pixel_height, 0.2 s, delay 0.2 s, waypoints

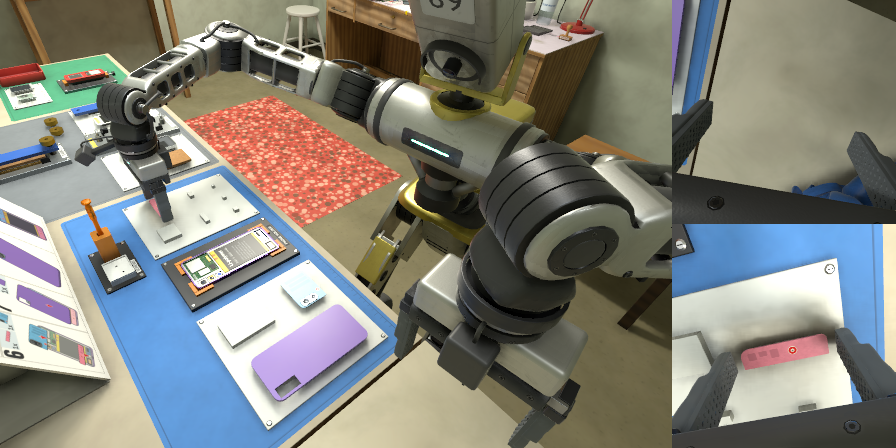R -337 504 613, 0 100 0, -64 0 77, 80. L 126 346 171, 0 100 0, 73 0 -68, 110. Base. Camera 523, 3 66 75, 100 -4 0

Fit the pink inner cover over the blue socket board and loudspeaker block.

R156202021500500500484 L457385176 B500500500
